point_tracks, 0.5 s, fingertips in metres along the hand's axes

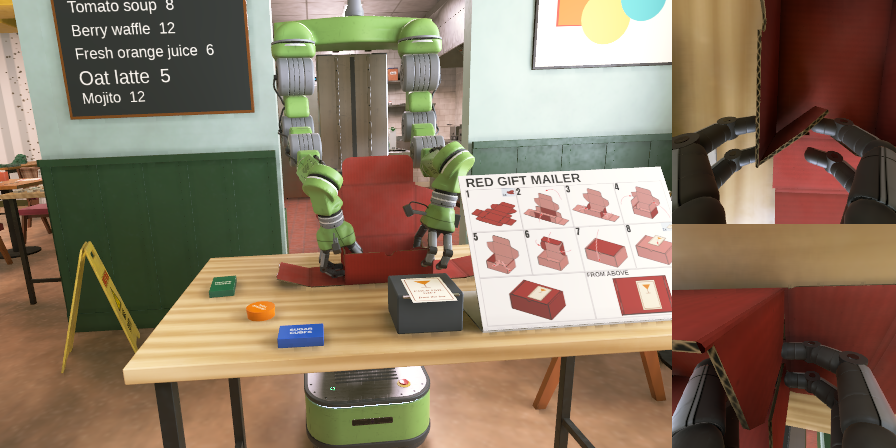R 23 126 1101, 21 87 45, -97 22 3, 0, tips 19 -9 129, 18 4 126, -18 7 129, -18 -8 131. L 221 99 1043, -20 96 19, -7 -21 97, 47, tips 19 33 132, 18 -31 131, -18 -31 131, -18 31 131. Base. Camera 368, -4 -98 -22
0: (333.9, 232.2, 1.047)
1: (347.7, 271.5, 1.101)
2: (340.1, 273.2, 1.102)
3 thumb: (0.019, -0.009, 0.129)
4 index: (0.018, 0.004, 0.126)
5 middle: (-0.018, 0.007, 0.129)
6 ring: (-0.018, -0.008, 0.131)
10: (438.2, 216.1, 1.019)
11: (422.3, 259.7, 1.076)
12: (430.1, 268.2, 1.010)
13 thumb: (0.019, 0.033, 0.132)
14 index: (0.018, -0.031, 0.131)
15 middle: (-0.018, -0.031, 0.131)
16 ring: (-0.018, 0.031, 0.131)
base: (0.000, 0.000, 0.000)

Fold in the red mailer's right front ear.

0: (334.2, 237.0, 1.050)
1: (348.5, 274.9, 1.107)
2: (341.0, 276.7, 1.108)
3 thumb: (0.018, 0.004, 0.121)
4 index: (0.018, -0.013, 0.116)
5 middle: (-0.018, -0.013, 0.115)
6 ring: (-0.018, 0.013, 0.115)
10: (432.1, 217.4, 1.013)
11: (417.7, 263.0, 1.054)
12: (421.9, 267.8, 1.018)
13 thumb: (0.019, 0.016, 0.128)
14 index: (0.018, -0.013, 0.126)
15 middle: (-0.018, -0.013, 0.126)
16 ring: (-0.018, 0.013, 0.126)
